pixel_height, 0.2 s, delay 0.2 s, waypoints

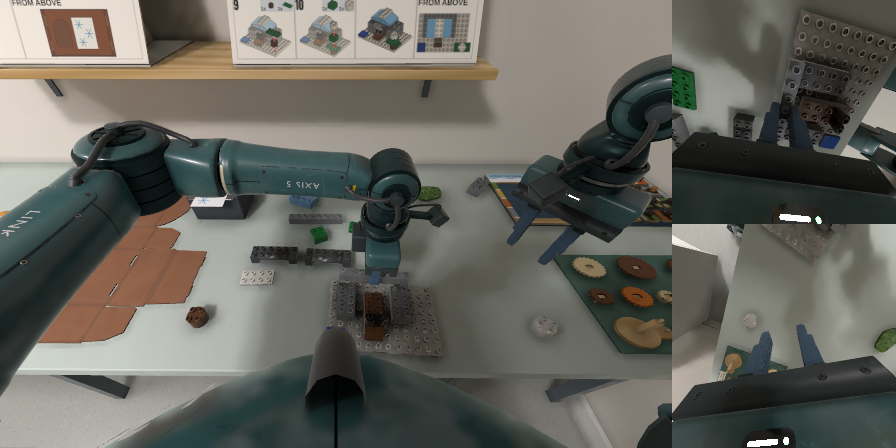R 289 298 245, 0 100 0, -62 0 78, 35. L 70 404 268, 0 100 0, -7 0 -100, 14. Base. Head 0 46. Camera 453, 0 72 70, 100 0 0

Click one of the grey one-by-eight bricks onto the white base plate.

R530245155500499500500 L372278032500501499486 B501500501
